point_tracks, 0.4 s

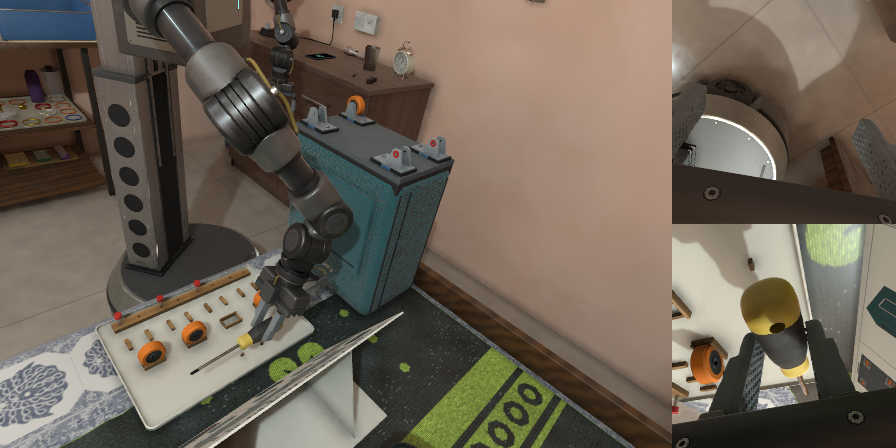R -152 216 809, -46 85 24, 66 51 -55, 33. L -239 -464 1604, -15 82 55, 98 20 -3, 110. Base. Camera 1217, 15 -82 -55
0: (286.7, 279.9, 0.780)
1: (254.8, 319.0, 0.823)
2: (269.0, 335.7, 0.795)
10: (279.0, 80.3, 1.539)
11: (292.3, 113.1, 1.603)
12: (261.4, 107.1, 1.606)
base: (0.000, 0.000, 0.000)

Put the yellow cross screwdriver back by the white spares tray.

0: (286.3, 289.4, 0.798)
1: (258.6, 333.0, 0.829)
2: (263.9, 339.3, 0.818)
10: (278.9, 80.3, 1.538)
11: (292.2, 113.1, 1.603)
12: (261.4, 107.1, 1.606)
